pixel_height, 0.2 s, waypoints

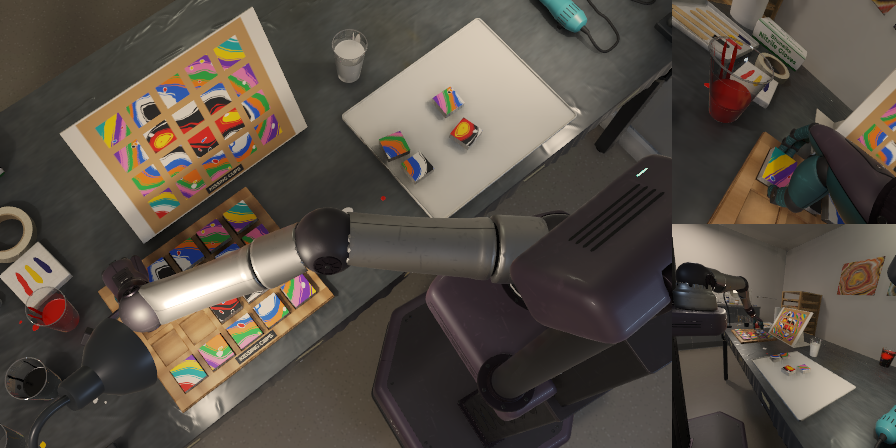R -403 1417 363, 0 100 0, -62 0 78, 46, tips 15 15 124, 24 77 125, 6 77 125, -10 43 56, -22 42 51. Base. Camera 1448, 0 94 34, 100 0 0

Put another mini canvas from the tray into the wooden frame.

R129292030500500500506t500496500i500504500m500505500r500499500l500500500
